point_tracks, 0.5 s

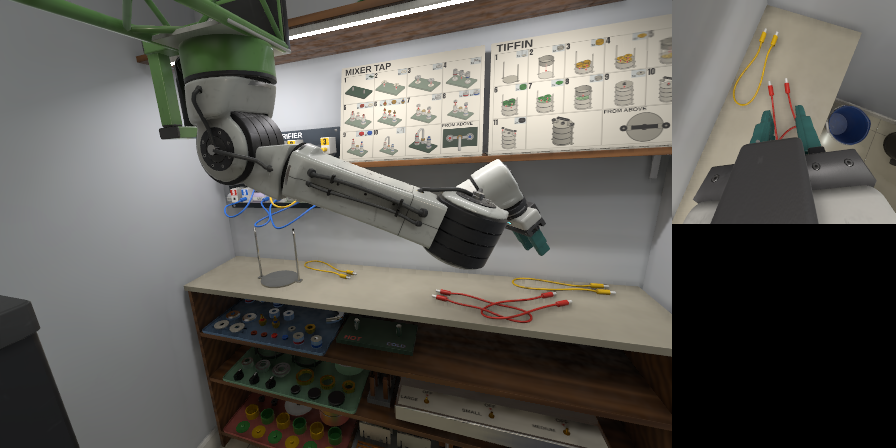R 508 57 777, 63 71 31, 19 24 -95, 33. Base. Camera 476, -7 -96 -26
0: (513.2, 211.1, 0.740)
1: (526.4, 242.2, 0.802)
2: (543.3, 248.5, 0.752)
base: (0.000, 0.000, 0.000)

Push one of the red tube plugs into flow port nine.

0: (513.2, 210.9, 0.741)
1: (526.4, 242.0, 0.802)
2: (543.2, 248.3, 0.752)
base: (0.023, -0.044, 0.000)
